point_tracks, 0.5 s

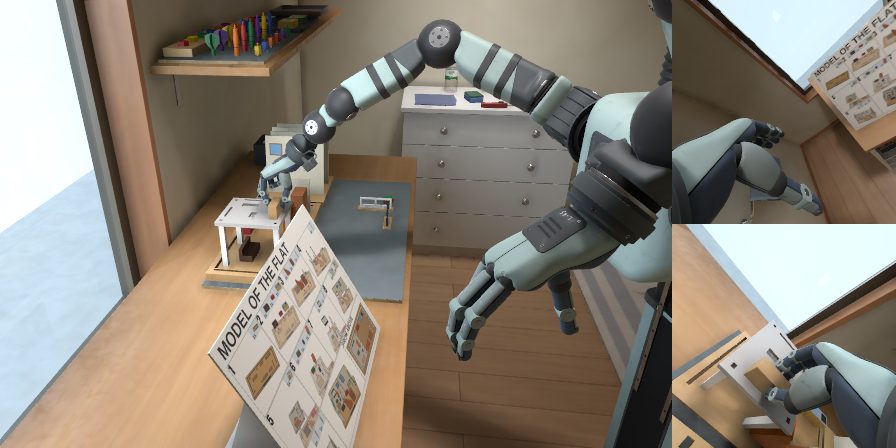R -134 -49 1245, -1 89 45, -99 -8 15, 14, tips 13 26 104, 21 53 105, 5 53 105, -8 37 47. L 152 89 473, 1 89 46, 99 -6 9, 81, tips 13 10 103, 18 -89 104, 3 -89 105, -11 -90 102. Base. Camera 1458, -1 -89 -46
0: (273.0, 150.4, 1.191)
1: (282.7, 201.8, 1.242)
2: (267.9, 200.6, 1.247)
3: (0.013, 0.026, 0.104)
4: (0.021, 0.053, 0.105)
5: (0.005, 0.053, 0.105)
6: (-0.008, 0.037, 0.047)
10: (533.8, 200.1, 0.418)
11: (568.8, 323.0, 0.477)
12: (455.4, 332.7, 0.468)
13: (0.013, 0.010, 0.103)
14: (0.018, -0.089, 0.104)
15: (0.003, -0.089, 0.105)
16: (-0.011, -0.090, 0.102)
base: (0.000, 0.000, 0.000)

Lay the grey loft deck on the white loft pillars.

0: (273.5, 152.2, 1.193)
1: (280.2, 203.1, 1.246)
2: (270.9, 202.3, 1.249)
3: (0.013, 0.025, 0.104)
4: (0.022, 0.053, 0.105)
5: (0.004, 0.053, 0.105)
6: (-0.008, 0.037, 0.046)
10: (534.4, 200.1, 0.418)
11: (569.2, 323.0, 0.477)
12: (455.8, 332.6, 0.468)
